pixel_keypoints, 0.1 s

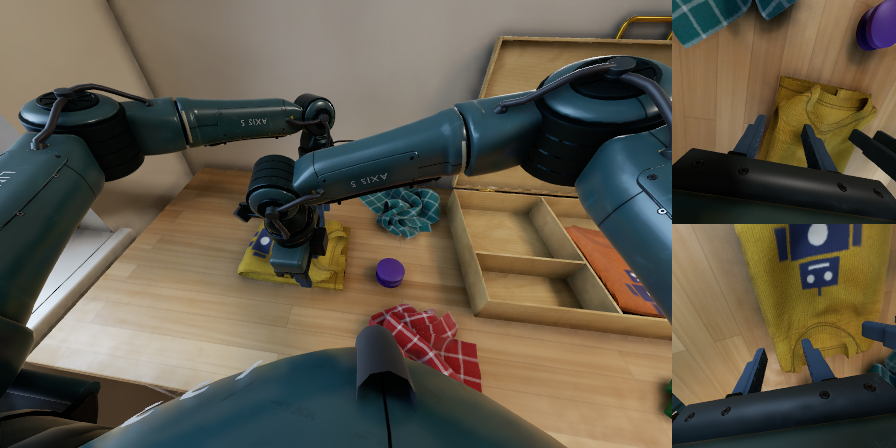R -50 80 464, 10 59 80, 15 -81 57, 49. L -30 -24 561, 5 80 59, -16 59 -79, 50. Base. Head 8 46. Camera 1174, 0 -70 -72

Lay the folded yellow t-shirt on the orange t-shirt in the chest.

R458516534468595526477542530 L481419518 B500500500 E501500
